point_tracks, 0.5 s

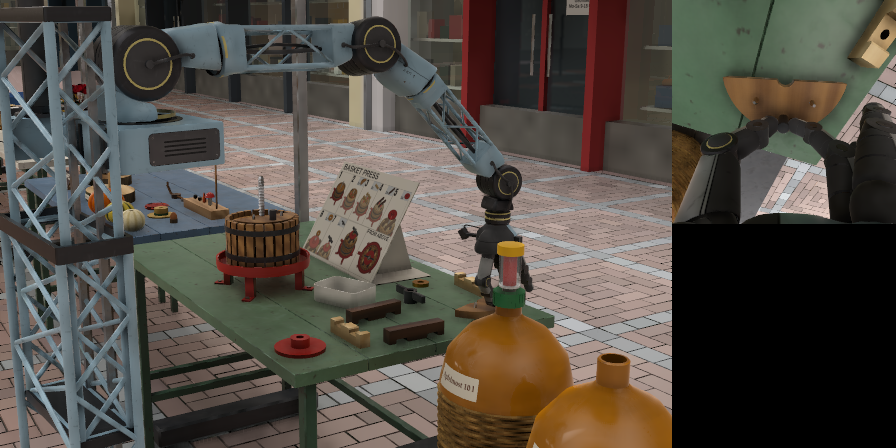R 381 168 2165, 1 97 22, 66 -17 73, 11, tips 0 -19 175, 30 108 170, 0 15 176, -30 108 170. Camera 707, -1 -97 -23
0: (495.7, 244.7, 2.139)
1: (490.5, 294.6, 2.154)
2: (497.4, 291.7, 2.177)
3: (0.000, -0.019, 0.175)
4: (0.030, 0.108, 0.170)
5: (0.000, 0.015, 0.176)
6: (-0.030, 0.108, 0.170)

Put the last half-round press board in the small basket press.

0: (486.8, 228.1, 2.142)
1: (483.4, 277.7, 2.160)
2: (487.3, 275.8, 2.176)
3: (0.000, 0.002, 0.165)
4: (0.030, 0.108, 0.171)
5: (0.000, -0.017, 0.160)
6: (-0.030, 0.108, 0.171)
